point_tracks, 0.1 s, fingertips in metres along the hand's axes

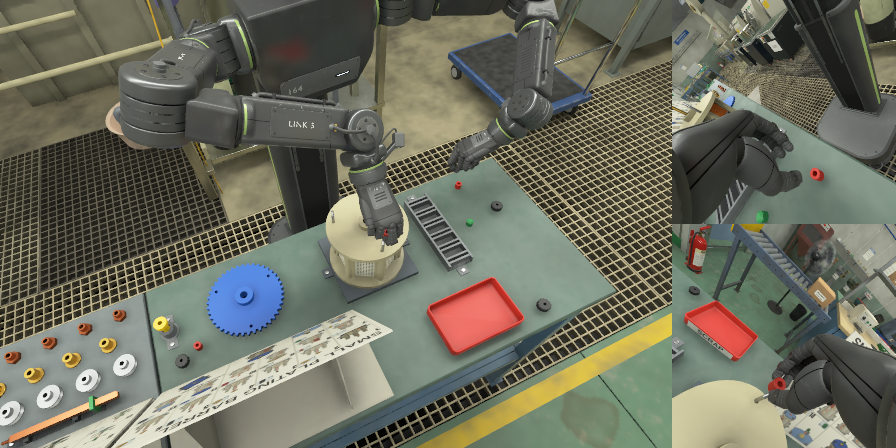R 95 16 732, 7 57 82, 39 74 -55, 9, tips 13 28 105, 20 50 106, 6 49 105, -8 36 49, -18 35 44. L 319 -144 978, 5 57 82, 100 -8 -1, 24, tips 13 -21 104, 20 -58 106, 5 -58 105, -8 -34 56, -18 -33 50. Base. Camera 824, -6 -56 -82
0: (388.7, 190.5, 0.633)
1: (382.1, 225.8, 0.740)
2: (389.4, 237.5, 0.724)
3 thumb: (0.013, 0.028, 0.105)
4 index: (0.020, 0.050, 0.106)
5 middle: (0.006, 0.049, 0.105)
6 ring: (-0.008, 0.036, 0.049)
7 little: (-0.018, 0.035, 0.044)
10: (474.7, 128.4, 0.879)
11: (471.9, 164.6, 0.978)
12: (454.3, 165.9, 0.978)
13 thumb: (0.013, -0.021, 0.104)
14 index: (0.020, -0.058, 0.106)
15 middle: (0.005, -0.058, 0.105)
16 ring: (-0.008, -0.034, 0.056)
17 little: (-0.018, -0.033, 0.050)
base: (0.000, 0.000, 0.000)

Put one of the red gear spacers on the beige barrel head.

0: (385.8, 190.5, 0.633)
1: (380.3, 227.2, 0.737)
2: (385.3, 235.3, 0.727)
3 thumb: (0.014, 0.034, 0.103)
4 index: (0.019, 0.044, 0.104)
5 middle: (0.006, 0.048, 0.105)
6 ring: (-0.008, 0.035, 0.049)
10: (474.8, 128.3, 0.879)
11: (472.1, 164.6, 0.978)
12: (454.3, 165.9, 0.978)
16 ring: (-0.008, -0.034, 0.055)
